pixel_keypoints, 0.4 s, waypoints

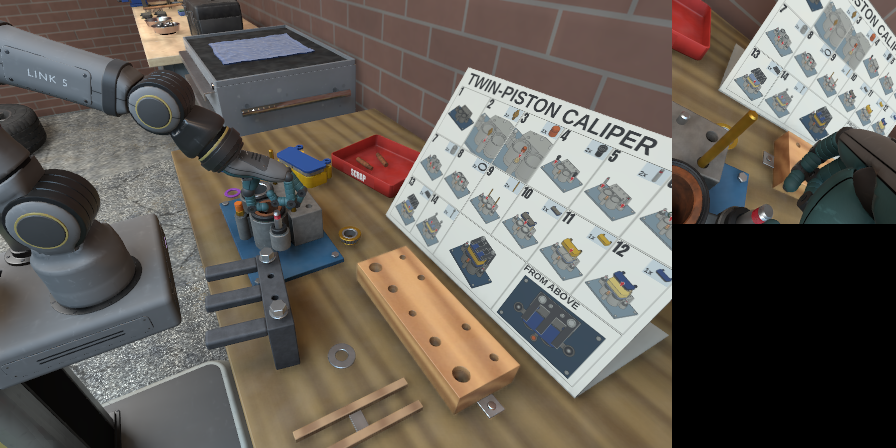R -89 -20 584, 9 78 62, 100 -8 -5, 15, tips 14 20 90, 14 58 91, 5 36 61. Base. Camera 457, -3 -79 -62

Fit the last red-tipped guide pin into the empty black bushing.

R425365488432474490451472491t500501500i500499500m500500500 B500500500
